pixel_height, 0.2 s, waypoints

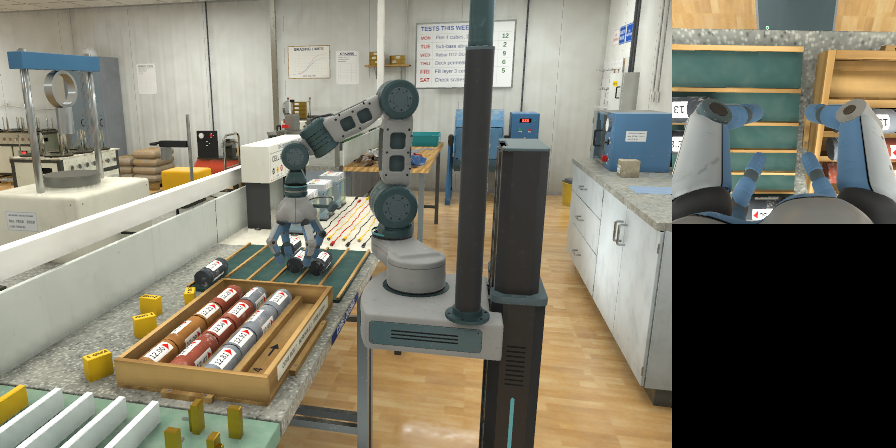R -105 426 1393, 0 100 0, -85 0 -53, 78, tips 0 -49 157, 49 0 157, 0 49 157, -49 0 157. Base. Camera 537, 0 24 97, 100 1 0

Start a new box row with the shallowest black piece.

R303249111501500500501t500500500m500500500r500500500 B500500500
